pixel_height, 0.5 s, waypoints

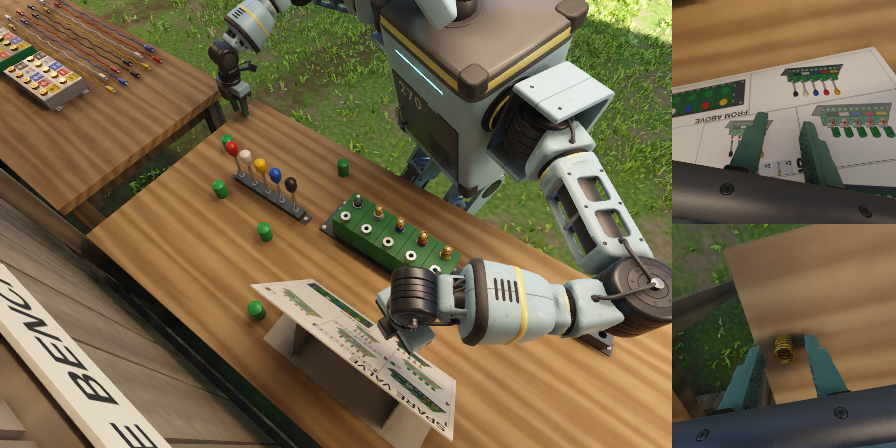R -362 876 1010, 0 100 -1, 80 0 -60, 40. L 99 734 194, 0 100 1, 48 1 -88, 32. Base. Camera 904, -3 85 52, 100 3 0

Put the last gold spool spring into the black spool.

R240111021500499500500 L396331170 B500500500
